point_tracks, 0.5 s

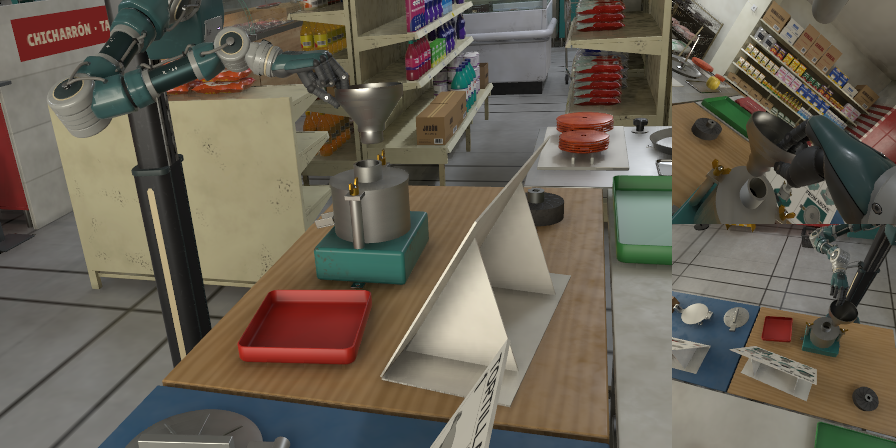R 6 -243 1357, 60 78 18, 77 -51 -39, 0, tips 14 37 124, 26 48 124, 7 53 125, -10 43 56, -22 42 51. Base. Camera 588, -9 -93 -36
0: (300.3, 46.7, 1.335)
1: (334.3, 100.5, 1.360)
2: (342.3, 94.5, 1.353)
3: (0.014, 0.037, 0.124)
4: (0.026, 0.048, 0.124)
5: (0.007, 0.053, 0.125)
6: (-0.010, 0.043, 0.056)
7: (-0.022, 0.042, 0.051)
base: (0.000, 0.000, 0.000)

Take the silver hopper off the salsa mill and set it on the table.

0: (334.3, 48.7, 1.437)
1: (365.5, 98.6, 1.462)
2: (373.1, 93.0, 1.454)
3: (0.019, 0.064, 0.112)
4: (0.020, 0.038, 0.120)
5: (0.005, 0.043, 0.119)
6: (-0.011, 0.042, 0.056)
7: (-0.021, 0.041, 0.052)
